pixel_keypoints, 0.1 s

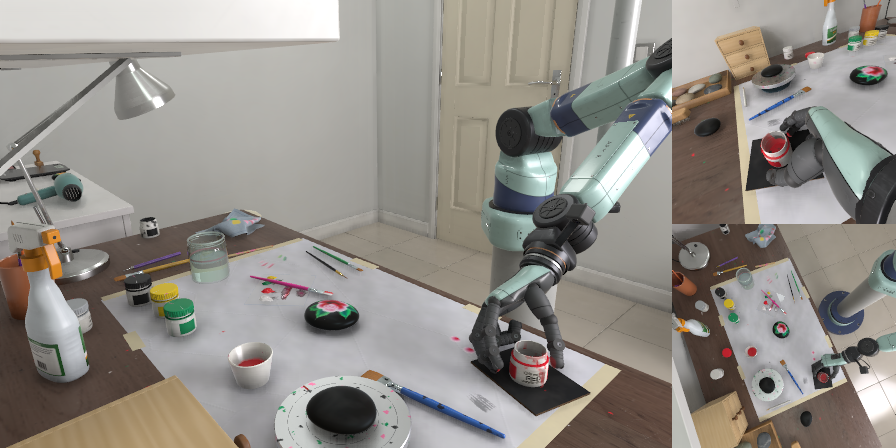R 251 179 640, 4 87 -49, -100 4 0, 65, tips 15 7 125, 24 87 126, 7 87 126, -10 40 66, -22 39 59. Camera 408, -4 -95 -32

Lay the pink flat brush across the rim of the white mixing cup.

R667560505723680506648684505t500492500i500507500m500507500r500500499l500500500
